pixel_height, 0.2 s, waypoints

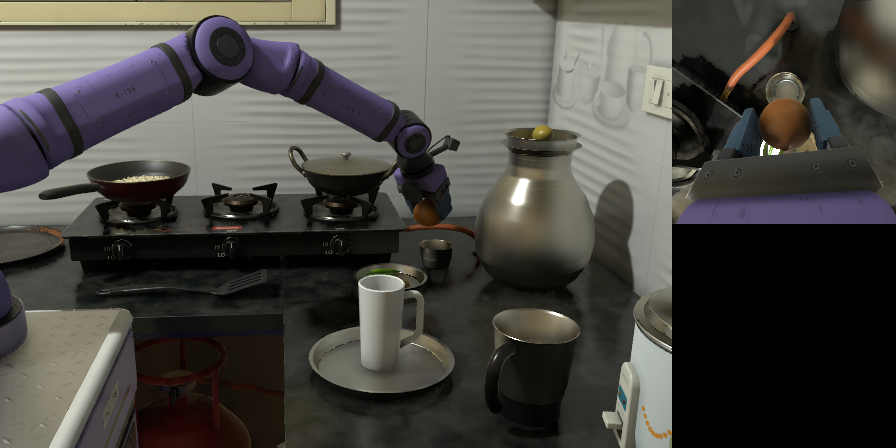R 196 403 1450, 32 87 37, 75 1 -66, 60. Camera 541, 0 29 96, 100 0 0

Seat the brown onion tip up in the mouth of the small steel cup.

R429206138500500500485
